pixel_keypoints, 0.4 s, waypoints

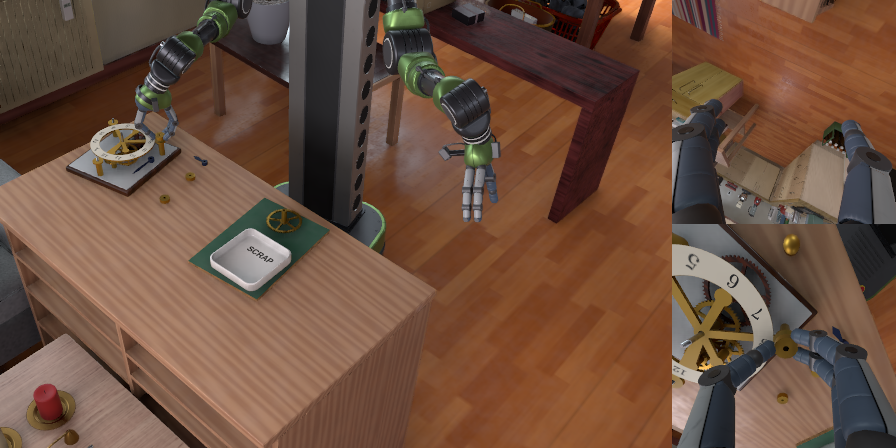R -471 -239 2012, -3 73 68, 95 -18 25, 16, tips 0 -17 144, 12 16 146, -12 16 146. L 309 -39 1585, 11 96 25, 47 -28 84, 126, tips 0 75 145, 12 -74 147, -12 -74 147. Base. Camera 2073, 4 -74 -67

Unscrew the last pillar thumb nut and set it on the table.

R319307499321366498326361500t500513495i500488496m500489496 L641387500655458500634484500 B500500500
